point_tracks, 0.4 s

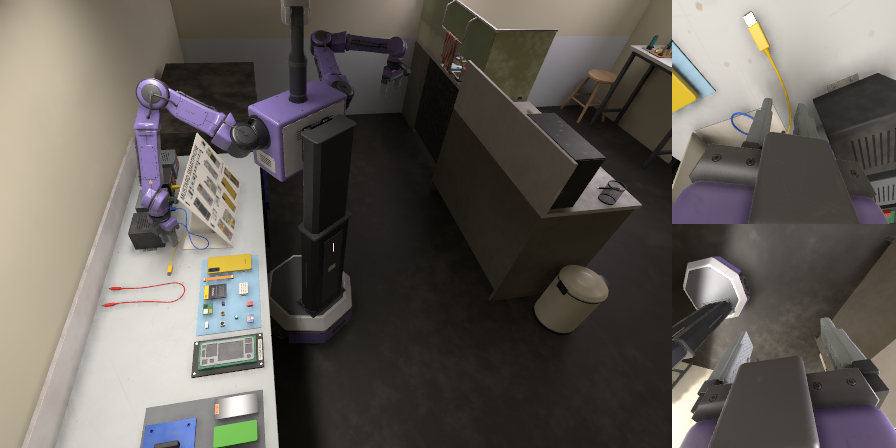R 258 -635 1816, -6 70 71, 69 -49 54, 94. L -622 63 1414, -6 71 71, -90 -35 27, 32. Base. Camera 1154, 6 -70 -71
0: (392.7, 66.6, 1.731)
1: (381.2, 95.0, 1.785)
2: (395.7, 87.9, 1.846)
10: (160.6, 216.9, 1.329)
11: (163.8, 237.3, 1.421)
12: (174.5, 242.3, 1.407)
base: (0.000, 0.000, 0.000)

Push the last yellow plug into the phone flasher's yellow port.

10: (158.6, 228.1, 1.305)
11: (160.7, 249.8, 1.391)
12: (174.3, 251.6, 1.389)
